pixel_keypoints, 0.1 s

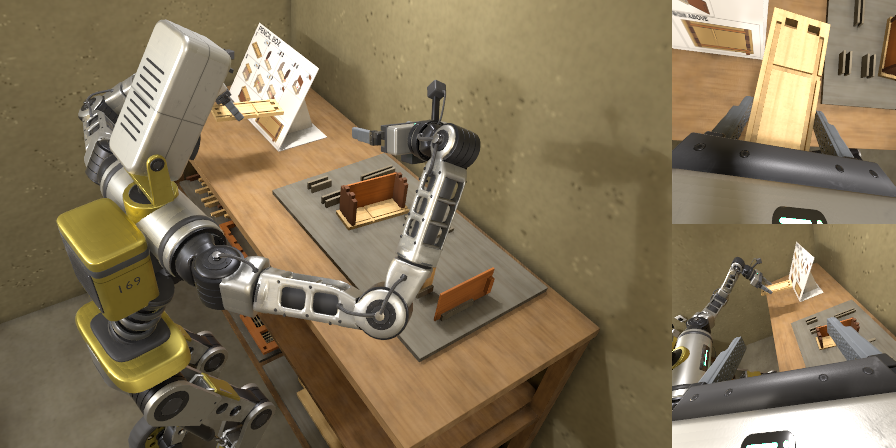R 93 -179 1038, -46 -27 85, 89 -17 43, 110. L -293 -331 1566, 42 52 74, 42 61 -67, 79. Base. Camera 1014, 5 -76 -65

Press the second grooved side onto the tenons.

R575381540510370533566361534 L378281499406338498395320495 B500500500
